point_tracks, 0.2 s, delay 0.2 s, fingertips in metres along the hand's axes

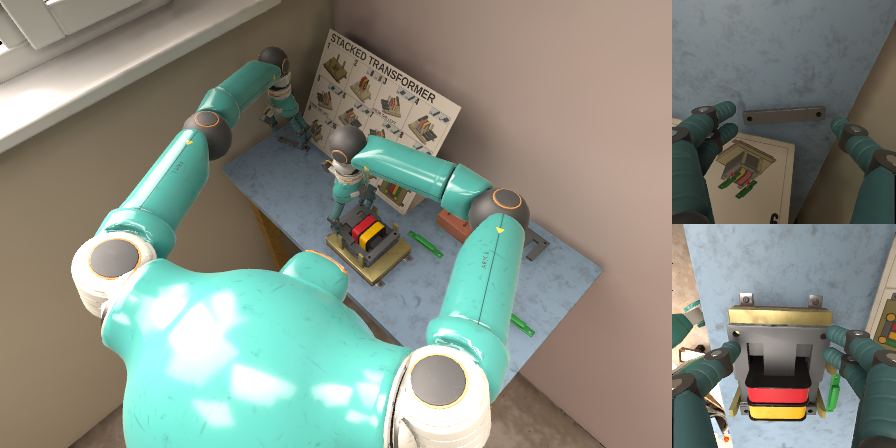R 38 -25 998, 6 53 84, 67 -65 36, 80, tips 0 -50 145, 12 47 147, -12 45 147. L -133 -253 1198, 6 55 83, -81 -47 37, 90, tips 0 54 146, 12 -53 147, -12 -53 147. Base. Camera 916, -6 -54 -84
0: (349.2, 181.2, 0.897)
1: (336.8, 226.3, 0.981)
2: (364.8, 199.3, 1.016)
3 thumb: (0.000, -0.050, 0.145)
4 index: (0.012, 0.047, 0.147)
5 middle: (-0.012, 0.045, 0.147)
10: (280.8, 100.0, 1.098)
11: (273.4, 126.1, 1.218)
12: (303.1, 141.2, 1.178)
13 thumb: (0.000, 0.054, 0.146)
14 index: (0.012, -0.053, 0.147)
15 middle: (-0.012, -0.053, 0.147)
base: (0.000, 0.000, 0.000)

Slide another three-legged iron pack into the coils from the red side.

0: (349.2, 180.9, 0.897)
1: (335.8, 227.1, 0.979)
2: (365.7, 198.3, 1.017)
3 thumb: (0.000, -0.053, 0.145)
4 index: (0.012, 0.051, 0.147)
5 middle: (-0.012, 0.052, 0.147)
10: (280.9, 99.9, 1.098)
11: (273.3, 126.0, 1.218)
12: (303.3, 141.2, 1.178)
14 index: (0.012, -0.052, 0.146)
